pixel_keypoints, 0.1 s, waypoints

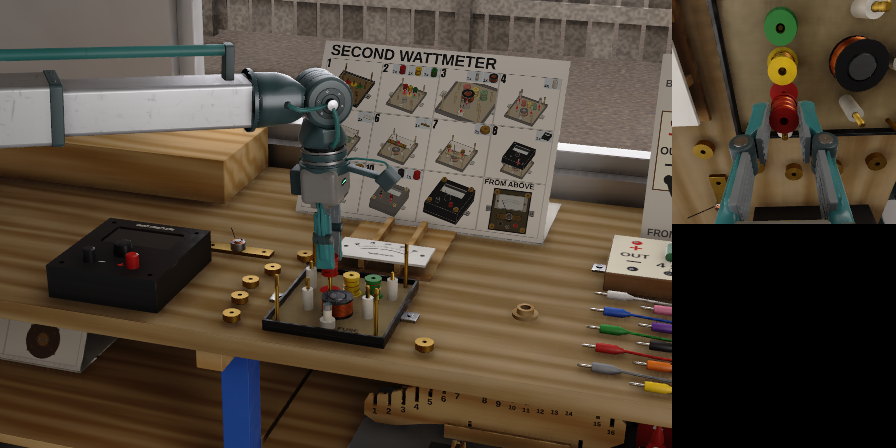R -10 42 1586, 4 93 36, -30 36 -88, 23. Base. Camera 702, 1 -93 -38

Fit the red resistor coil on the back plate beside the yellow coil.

R488444505496555502489569508 B500499500
